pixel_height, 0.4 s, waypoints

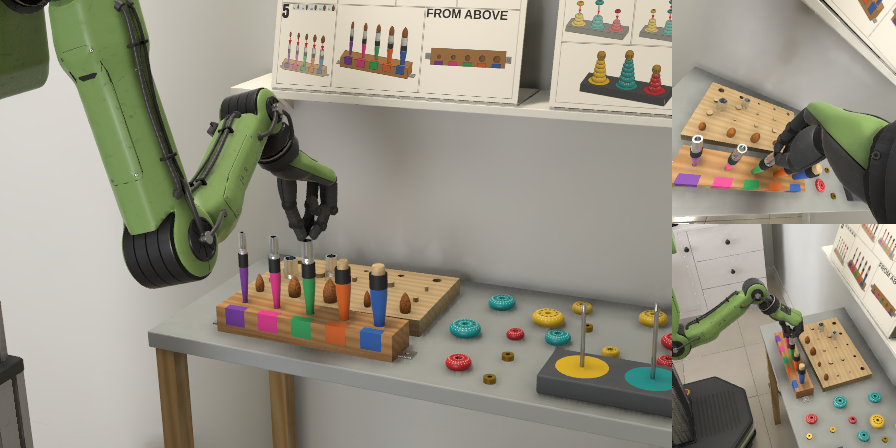R -62 530 1580, 0 100 0, 72 0 69, 1, tips 15 38 124, 24 54 126, 6 54 125, -10 40 66. Base. Camera 707, -1 31 95, 100 3 0

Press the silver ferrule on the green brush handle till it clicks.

R305233170500500500499t501514496i498492498m500492497r500500497 B500500500
